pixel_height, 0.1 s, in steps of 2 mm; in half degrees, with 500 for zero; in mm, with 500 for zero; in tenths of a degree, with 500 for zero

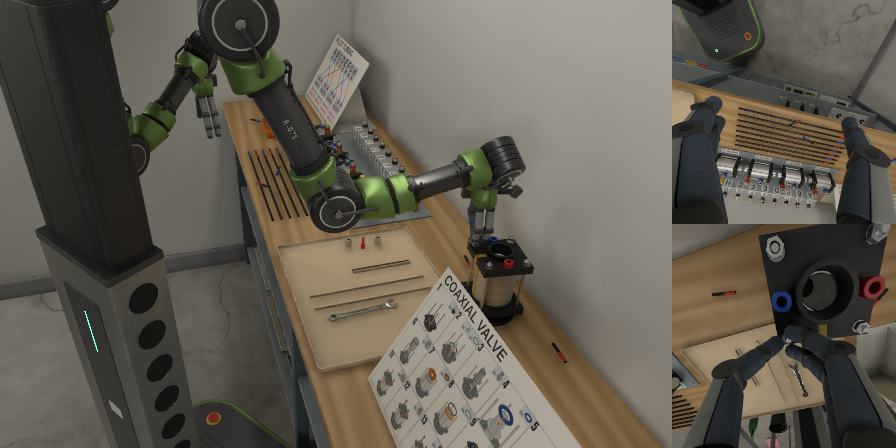R 324 732 1067, 1 100 -1, 9 -2 -100, 1, tips 0 -9 146, 12 9 147, -12 8 147. L -361 644 1492, 0 100 0, -44 0 90, 126, tips 0 75 145, 12 -74 147, -12 -74 147. Base. Camera 1780, 0 55 83, 100 -1 0

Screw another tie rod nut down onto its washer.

R475237520501514500499t500500500i500499500m500500500 L206122568 B500500500
